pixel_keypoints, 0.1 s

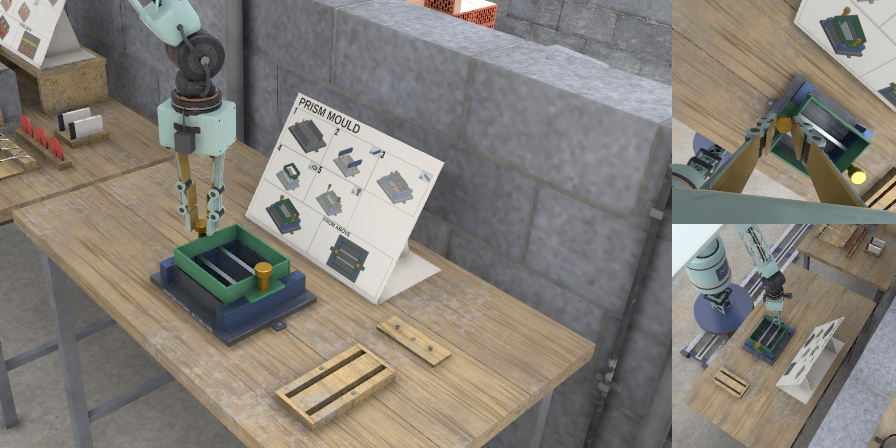R -261 -9 1516, -5 85 52, 95 21 -25, 30. Base. Camera 912, 5 -85 -52

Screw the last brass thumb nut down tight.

R364410500362490500370495501 B500500500
